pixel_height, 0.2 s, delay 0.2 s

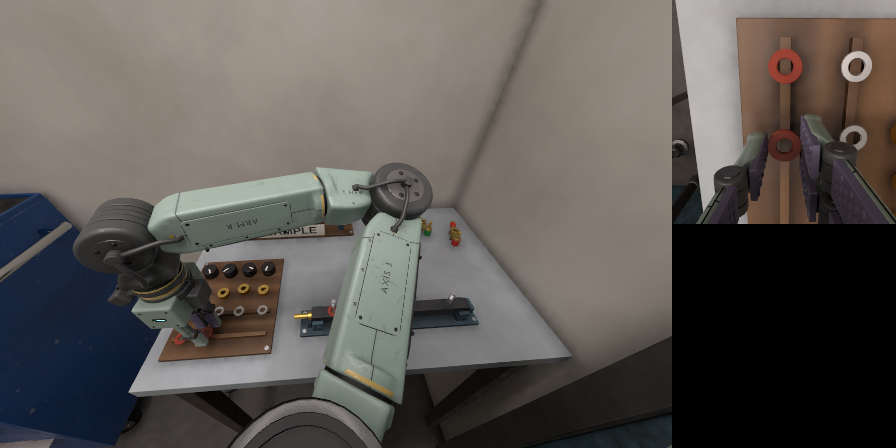R -252 427 198, 0 100 0, -7 -1 100, 23. Base. Camera 467, 0 64 77, 100 0 0

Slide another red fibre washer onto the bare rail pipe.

R235316071500500500498 B500500500
